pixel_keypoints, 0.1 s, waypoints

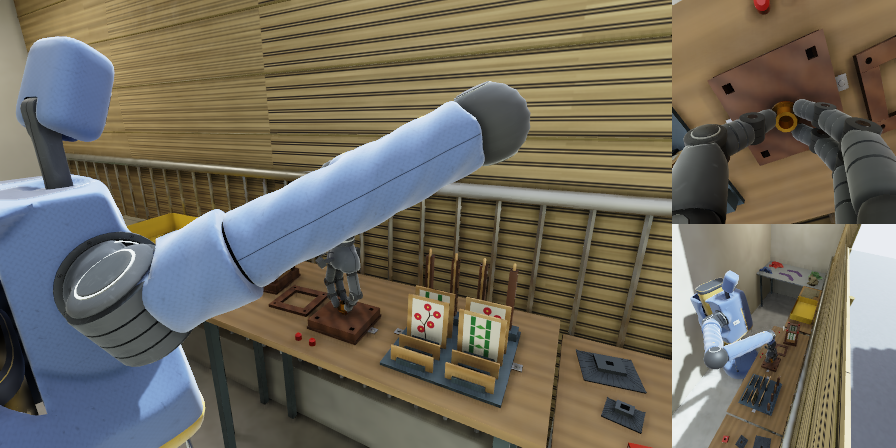R 24 218 1053, 2 95 32, -53 -26 80, 17, tips 0 -19 176, 15 20 178, -15 21 178. Base. Camera 595, -4 -95 -31

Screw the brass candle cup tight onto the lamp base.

R506556500508618504507611495t500519491i500483493m500483494 B500501500
